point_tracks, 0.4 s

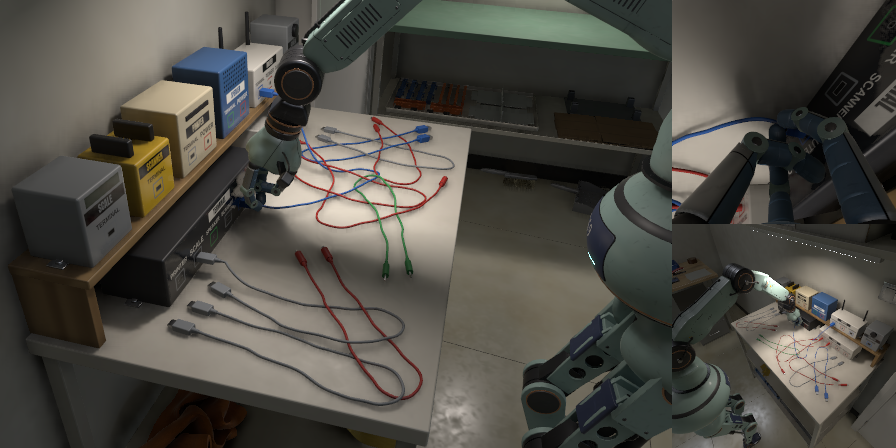R -139 -40 1042, -33 75 57, -91 -42 1, 15, tips 0 28 102, 8 -4 144, -8 -4 144. Base. Camera 565, 4 -84 -54
0: (275.6, 144.7, 0.974)
1: (265.8, 204.6, 1.042)
2: (248.0, 196.5, 1.042)
3: (0.000, 0.028, 0.102)
4: (0.008, -0.004, 0.144)
5: (-0.008, -0.004, 0.144)
base: (0.000, 0.000, 0.000)

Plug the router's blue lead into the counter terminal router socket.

0: (278.7, 146.2, 0.974)
1: (269.4, 206.4, 1.042)
2: (248.2, 196.3, 1.042)
4: (0.001, 0.016, 0.146)
5: (0.005, 0.012, 0.143)
base: (0.001, 0.000, 0.000)
